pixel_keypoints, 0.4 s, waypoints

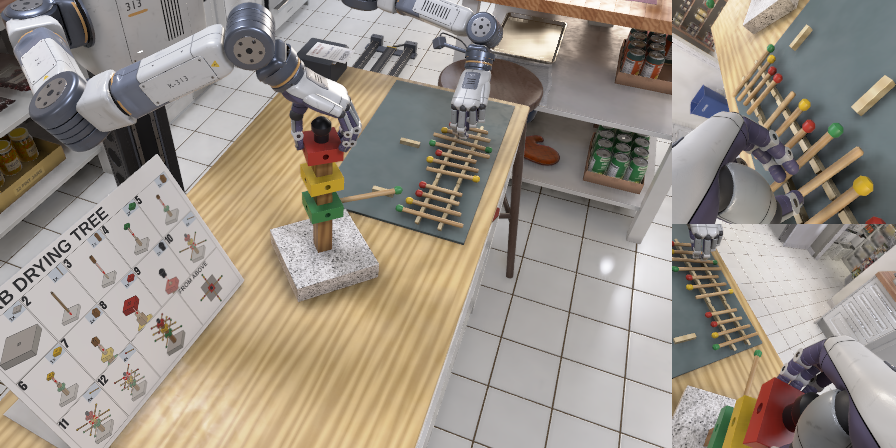R -19 -142 987, -1 71 70, 99 -10 11, 52, tips 7 6 124, 22 73 125, 5 74 125, -12 77 122, -28 70 109. L 299 -220 1393, 15 75 64, 45 -63 63, 14, tips 15 -32 124, 23 -61 125, 6 -61 125, -10 -40 66, -21 -39 59. Base. Camera 882, 1 -71 -70

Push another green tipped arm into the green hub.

R489273498474364510506376488t515539493i499483496m499488497r500493499l500499500 L626289500628351501623365498t500500500i500500500m500500500r500500500l501500501 B500500500
